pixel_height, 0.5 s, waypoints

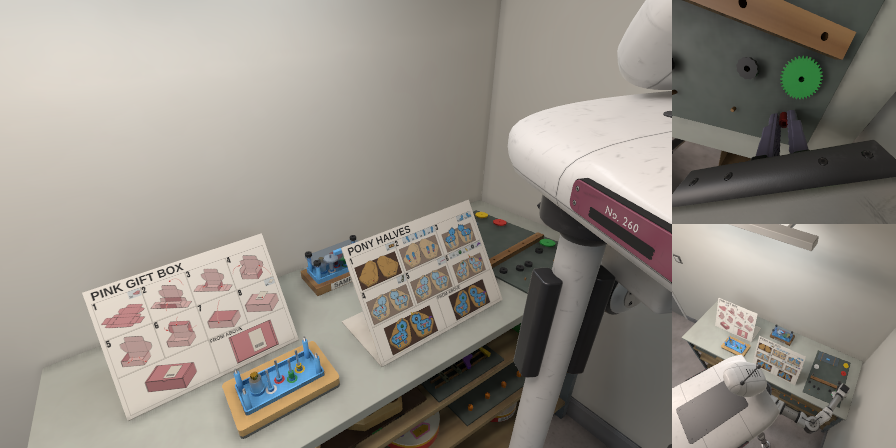R 686 701 1047, 0 100 0, 44 0 90, 12. Base. Camera 730, -4 46 89, 100 9 0

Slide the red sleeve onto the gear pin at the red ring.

R565239055500500500488 B500500500
